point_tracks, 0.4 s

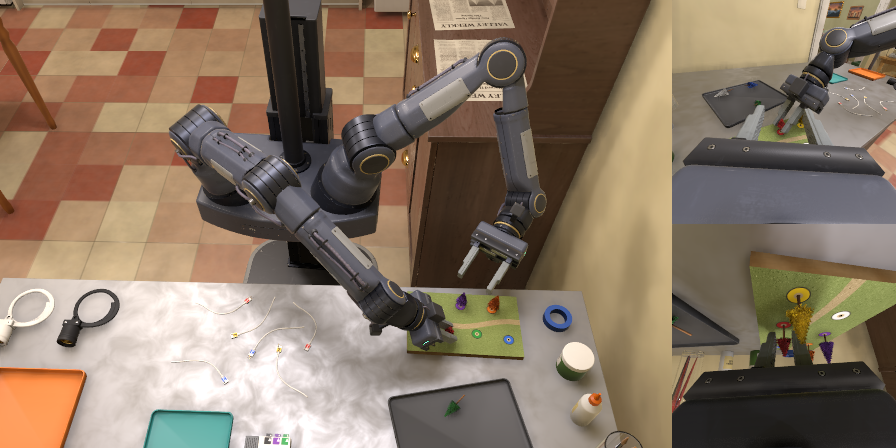R 244 234 1234, 69 38 61, -14 -76 64, 22. L 296 116 1198, -58 74 -35, -81 -45 38, 56. Camera 1962, -3 -62 -79
0: (413.7, 315.4, 1.161)
1: (450.1, 339.7, 1.221)
2: (445.0, 322.8, 1.248)
10: (502.6, 235.6, 1.239)
11: (459.5, 269.6, 1.212)
12: (491.9, 287.1, 1.183)

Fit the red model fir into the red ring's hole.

0: (413.2, 316.3, 1.166)
1: (449.0, 338.5, 1.229)
2: (445.0, 325.5, 1.249)
10: (502.6, 235.5, 1.239)
11: (459.5, 269.4, 1.212)
12: (491.9, 287.0, 1.183)
